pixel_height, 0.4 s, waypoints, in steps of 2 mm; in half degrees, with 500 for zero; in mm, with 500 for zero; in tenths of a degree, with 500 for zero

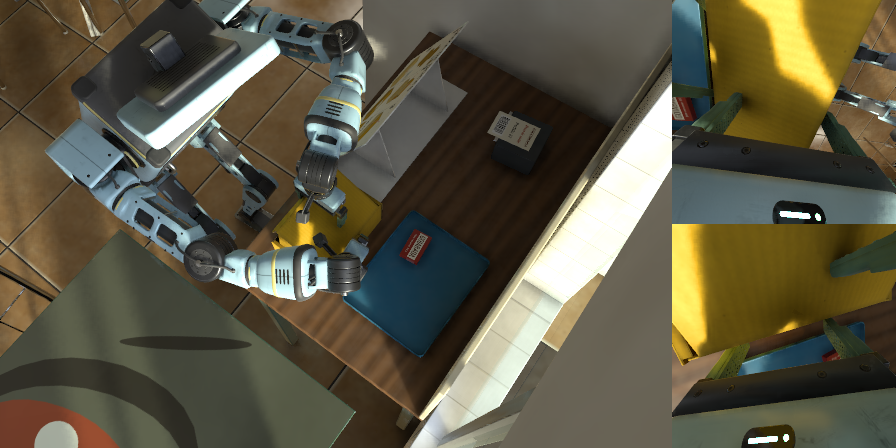R -46 1368 483, 4 88 47, 55 -41 72, 104. L -113 1296 585, -5 100 3, -79 -6 62, 110. Base. Camera 2269, -5 92 39, 100 6 0

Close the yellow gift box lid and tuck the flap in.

R350257450 L319207482502501502500 B501500500
